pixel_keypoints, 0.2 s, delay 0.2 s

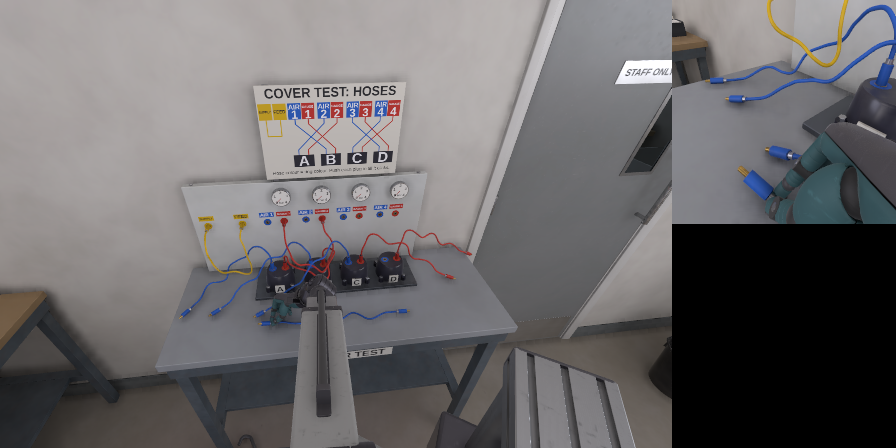R -202 318 977, -42 89 18, -58 -42 70, 0, tips 17 45 123, 16 61 122, 6 34 73, -8 29 63, -17 29 72. Base. Head -64 35. Camera 1696, 0 -82 -58

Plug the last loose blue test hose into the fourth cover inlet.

R433604476420654475418649476t501520490i503483495m501500498r501500500l501500500 B500500500
